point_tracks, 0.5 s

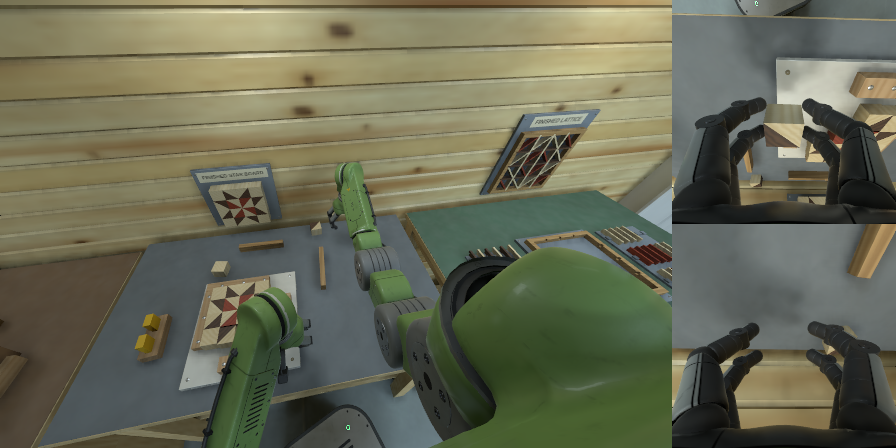R 29 -9 908, -5 56 83, -97 15 -16, 53, tips 18 -35 147, 18 35 146, -18 35 146, -18 -35 147. L -119 289 566, -4 55 83, -99 12 -12, 39, tips 18 28 147, 18 -28 146, -18 -28 147, -18 28 147. Base. Camera 723, 0 -71 -70
0: (344.8, 202.0, 0.809)
1: (350.9, 219.5, 0.914)
2: (333.4, 222.2, 0.902)
3: (0.018, -0.035, 0.147)
4: (0.018, 0.035, 0.146)
5: (-0.018, 0.035, 0.146)
6: (-0.018, -0.035, 0.147)
10: (280.0, 329.8, 0.466)
11: (276.0, 339.4, 0.563)
12: (299.6, 335.2, 0.570)
13: (0.018, 0.028, 0.147)
14: (0.018, -0.028, 0.146)
15: (-0.018, -0.028, 0.147)
16: (-0.018, 0.028, 0.147)
base: (0.000, 0.000, 0.000)

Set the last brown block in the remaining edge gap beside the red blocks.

0: (344.8, 202.0, 0.809)
1: (351.0, 219.5, 0.914)
2: (333.3, 222.3, 0.902)
6: (-0.018, -0.034, 0.146)
10: (279.9, 329.8, 0.466)
11: (275.9, 339.4, 0.563)
12: (299.6, 335.1, 0.570)
13: (0.018, 0.028, 0.146)
15: (-0.018, -0.013, 0.143)
16: (-0.018, 0.013, 0.143)
base: (0.012, 0.016, 0.000)
